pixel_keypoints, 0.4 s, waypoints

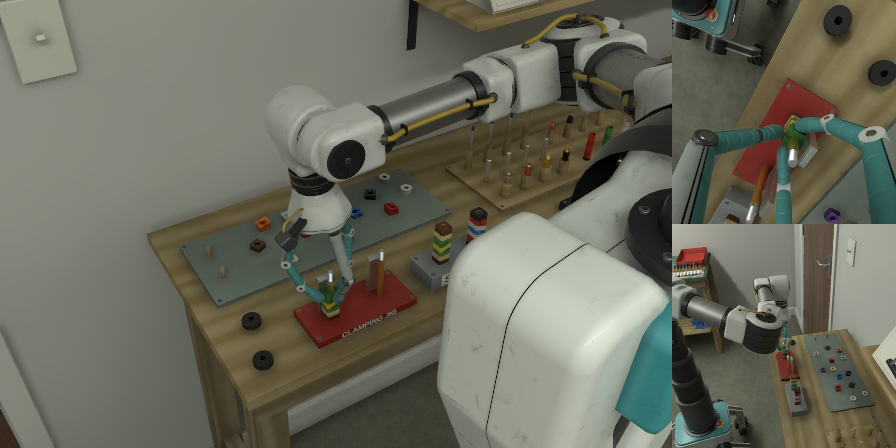R -2 103 982, 13 77 63, -51 -49 70, 18, tips 0 -7 199, 18 10 200, -17 9 200. Camera 748, -1 -79 -62

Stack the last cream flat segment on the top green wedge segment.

R486461472508578464488543483t500483500i506504500m493505500
